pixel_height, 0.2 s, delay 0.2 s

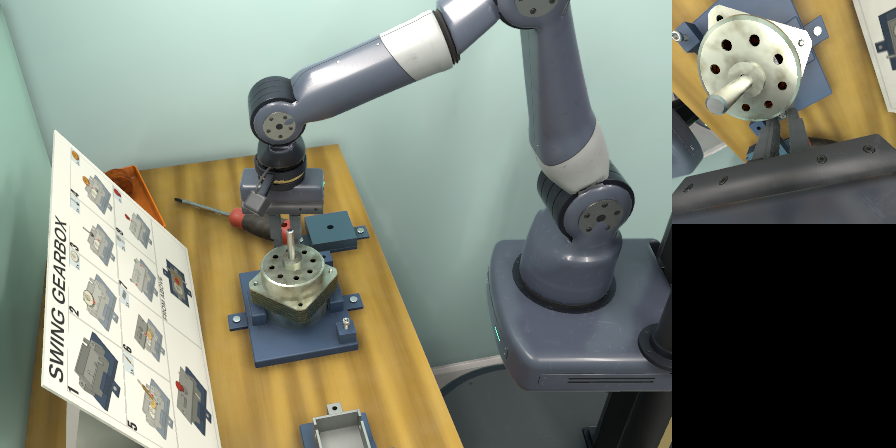R -80 708 819, 0 100 0, -100 0 2, 14. Base. Camera 791, -1 63 77, 100 1 0

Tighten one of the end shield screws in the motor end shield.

R284243083500420500493 B500500500
